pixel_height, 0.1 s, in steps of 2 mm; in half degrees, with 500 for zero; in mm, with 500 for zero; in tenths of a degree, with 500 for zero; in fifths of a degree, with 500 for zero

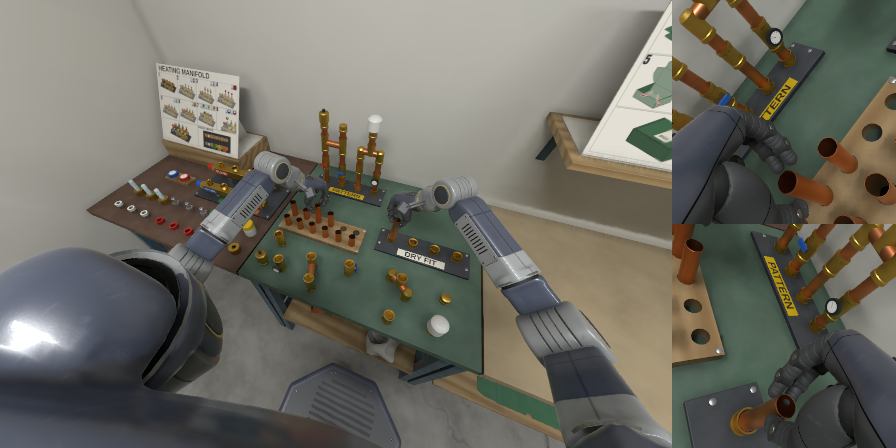R 190 539 450, -3 100 -3, -39 2 92, 14, tips 15 32 123, 23 60 125, 6 62 125, -10 43 56, -22 42 51. L -63 542 522, 0 100 0, -69 0 -72, 31, tips 15 -24 125, 24 -70 126, 7 -70 125, -10 -40 66, -22 -39 60. Base. Head 22 51. Camera 1445, 0 78 63, 100 0 0

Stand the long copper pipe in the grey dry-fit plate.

R395221451500500500486t500514496i500496499m500490496r500499500l501500500 L316205449500500500499t500500500i500500500m500500500r500500500l501500500 B500500500
